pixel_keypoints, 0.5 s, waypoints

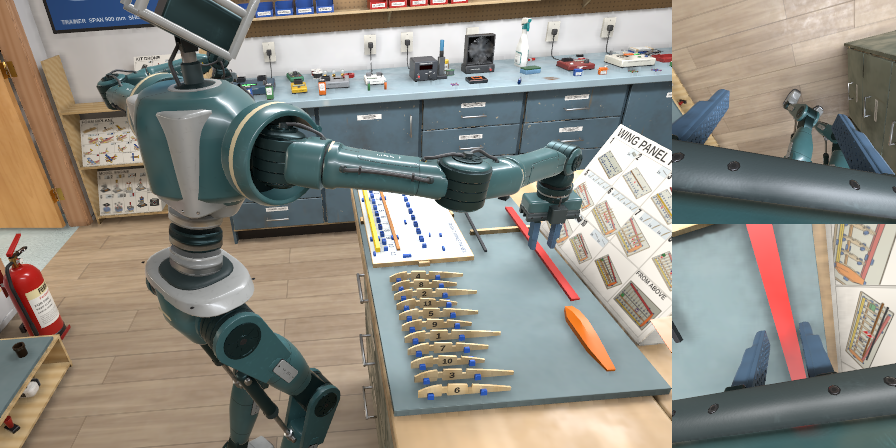R 463 42 1059, 5 84 54, 100 -7 1, 33. L -337 -313 1495, 6 87 50, 91 16 -38, 110. Base. Camera 637, -6 -87 -49

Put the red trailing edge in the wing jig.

R713466511691536510714533509 L387295500 B500500500
